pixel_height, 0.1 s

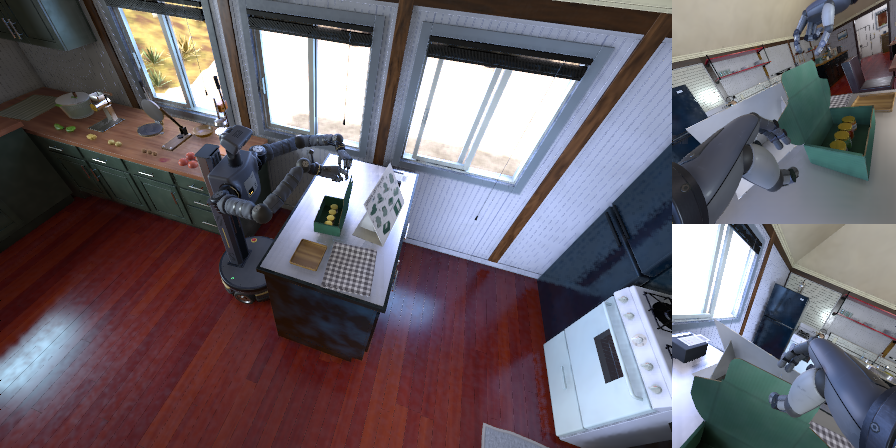R 70 995 1256, 51 83 22, 86 -49 -15, 40, tips 15 19 125, 23 74 126, 6 74 125, -10 40 66, -22 39 60. L 92 1142 1510, -3 84 -54, -51 45 73, 35, tips 15 -21 125, 24 -72 125, 6 -72 125, -10 -40 66, -21 -39 60. Base. Camera 1327, 3 73 68, 100 -4 0

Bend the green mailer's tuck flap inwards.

R344179328505502493500t500500500i500500500m500500500r500500500l500500500 L342171189493489512501t500500500i500499500m500499500r499500500l500501500 B500500500
